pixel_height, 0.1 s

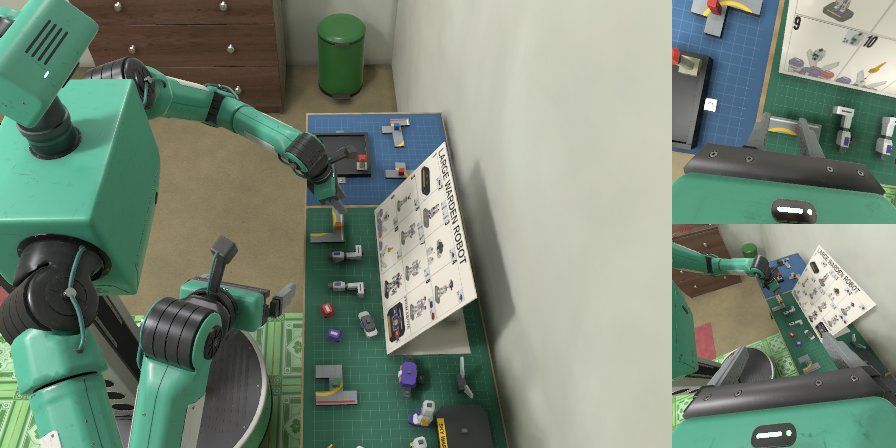R -124 722 426, 25 66 70, 96 -10 -25, 110. L 19 1113 907, 41 91 2, 5 0 -100, 40. Base. Camera 1186, 0 80 60, 100 0 0

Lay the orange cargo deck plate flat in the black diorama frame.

R251284464500500500500 L333210068500502500500 B500500500
